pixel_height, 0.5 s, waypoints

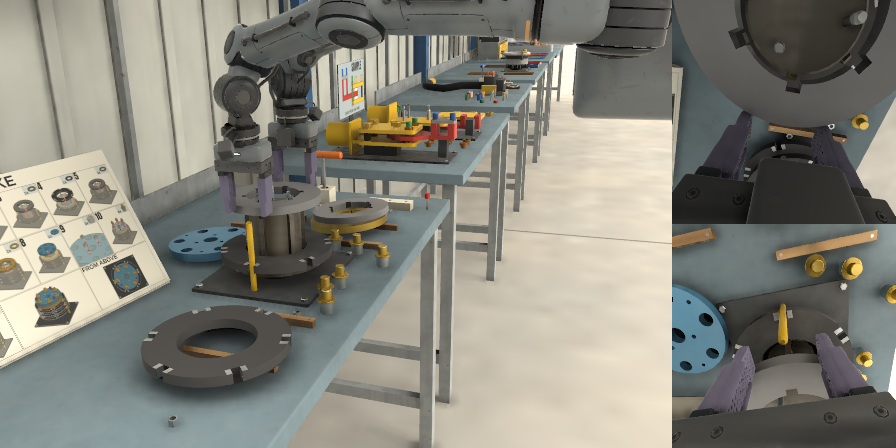R -101 347 1347, -1 100 -4, 94 0 -35, 64. L -175 347 1152, 1 100 3, 94 0 -35, 64. Base. Camera 523, -1 32 95, 100 3 0

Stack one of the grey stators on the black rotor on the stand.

R292187159497500501499 L251213159503500499499 B500500500
